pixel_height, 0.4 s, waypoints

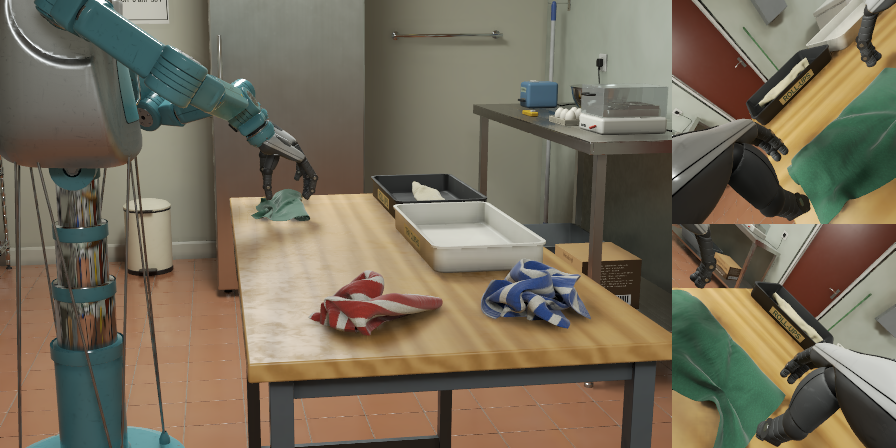R -111 378 2093, -1 100 4, 97 0 24, 67, tips 15 6 125, 21 88 125, 4 88 125. L -137 376 2333, 0 100 -5, -100 0 -2, 61, tips 15 -9 124, 21 -85 125, 4 -85 126. Base. Camera 437, 0 21 98, 100 1 0

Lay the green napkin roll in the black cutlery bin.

R295205030497503498501t500500500i500500500m500500500 L289185033503497499500t500500500i500500500m500500500 B500500500
